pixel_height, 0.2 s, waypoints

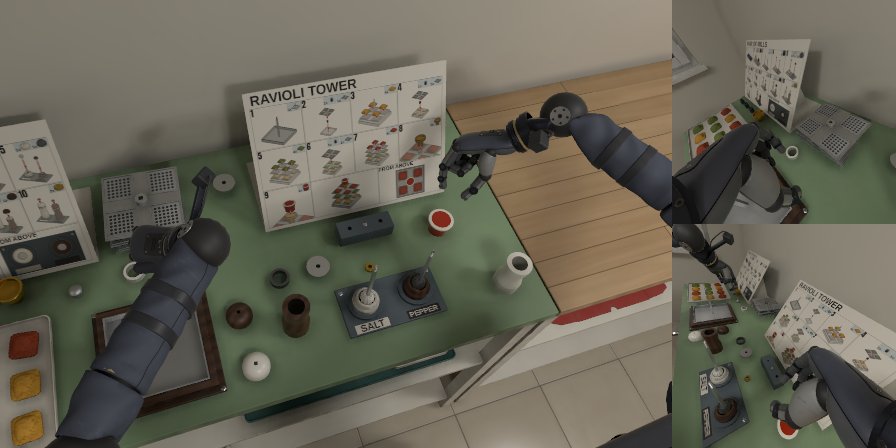R 281 808 579, -22 89 -39, -87 0 49, 16, tips 15 25 124, 15 69 126, 6 43 74, -10 40 66, -21 39 59. L -232 847 457, 3 93 36, 100 -1 -7, 34, tips 15 -13 124, 15 -80 125, 6 -44 74, -10 -40 66, -21 -39 59. Base. Camera 1015, 6 85 52, 100 -7 0

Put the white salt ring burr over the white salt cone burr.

R454187207500502499501t500500500i500500500m500500500r500500500l499500499 L140262096499477501499t500500500i500500500m500500499r500500500l500500499
